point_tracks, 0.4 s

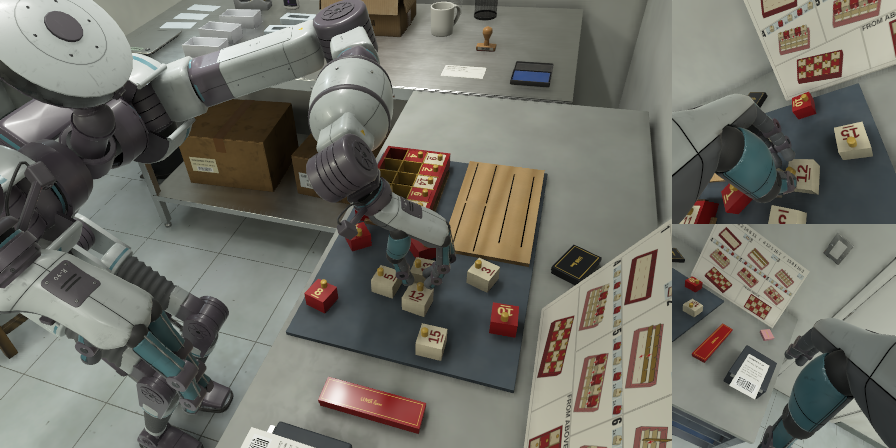R -212 158 590, 9 75 65, 93 18 -33, 119, tips 21 -14 152, 30 130 154, 6 130 155. L 144 89 938, 9 76 65, -100 8 4, 15, tips 21 -40 154, 34 -75 154, 9 -76 154. Base. Camera 765, -9 -76 -65
0: (100.0, 294.2, 0.512)
1: (90.7, 351.6, 0.613)
2: (194.3, 385.4, 0.568)
3: (0.021, -0.014, 0.152)
4: (0.030, 0.130, 0.154)
5: (0.006, 0.130, 0.155)
10: (419.1, 222.0, 0.860)
11: (408.0, 275.4, 0.939)
12: (428.2, 273.9, 0.937)
13: (0.021, -0.040, 0.154)
14: (0.034, -0.075, 0.154)
15: (0.009, -0.076, 0.154)
base: (0.000, 0.000, 0.000)

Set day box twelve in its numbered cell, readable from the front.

0: (100.3, 294.4, 0.512)
1: (90.9, 351.7, 0.613)
2: (194.5, 385.5, 0.568)
10: (419.1, 229.0, 0.870)
11: (408.0, 281.3, 0.948)
12: (428.2, 279.8, 0.947)
13: (0.022, -0.039, 0.154)
14: (0.033, -0.075, 0.154)
15: (0.009, -0.075, 0.154)
